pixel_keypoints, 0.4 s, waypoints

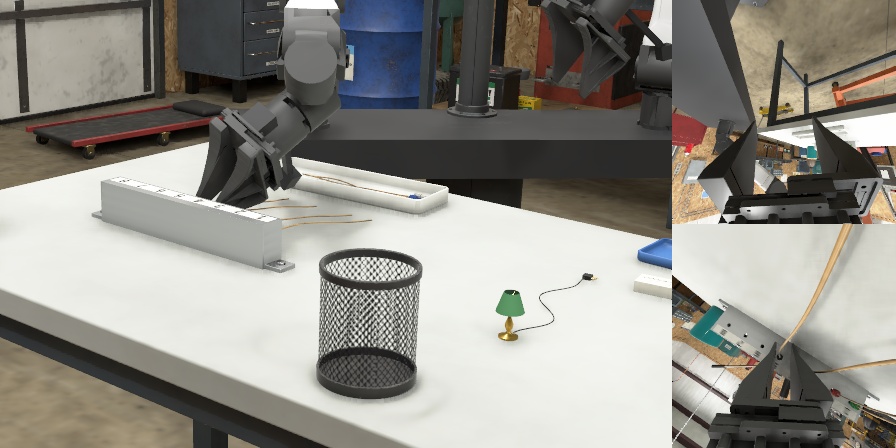R -149 -12 1275, -72 64 -28, 69 62 -37, 20. L 350 -209 1657, -64 76 12, 33 41 -85, 75. Camera 389, 3 -95 -30

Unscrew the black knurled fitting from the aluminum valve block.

R421369518357481507381489501 L788194500
